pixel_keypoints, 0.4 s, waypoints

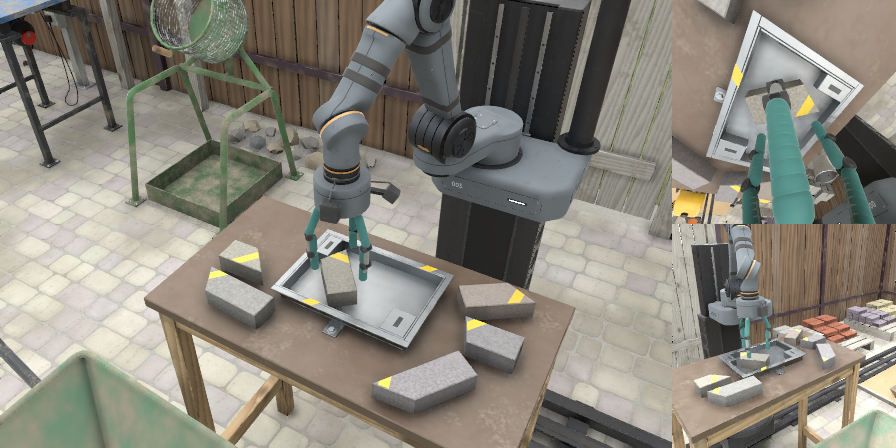R 15 70 1174, 2 79 62, -64 -46 61, 96. Camera 853, -2 -78 -62

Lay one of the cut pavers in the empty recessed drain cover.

R507498515526593515489546514
